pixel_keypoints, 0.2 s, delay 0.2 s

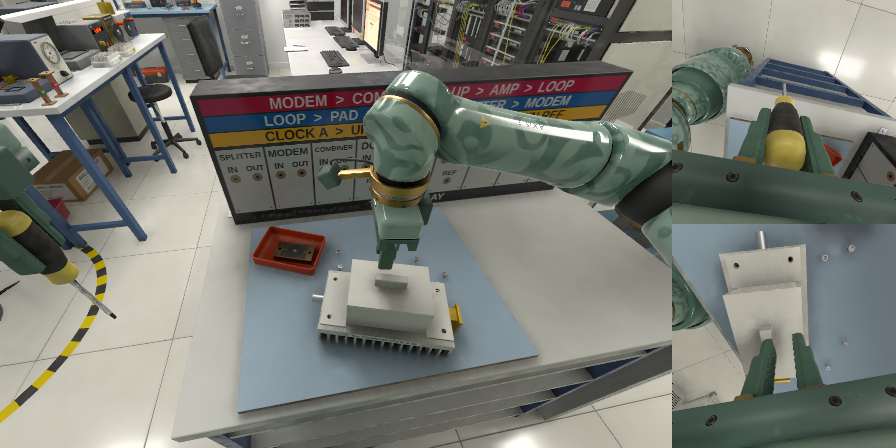R 75 47 420, 0 72 70, 1 -70 72, 20. L -327 29 298, 0 72 69, -16 -68 71, 29. Base. Head -7 44. Camera 492, 0 -72 -70

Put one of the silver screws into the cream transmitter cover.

R531433634530531613522508604 L113388499207527466197548535 B500500500
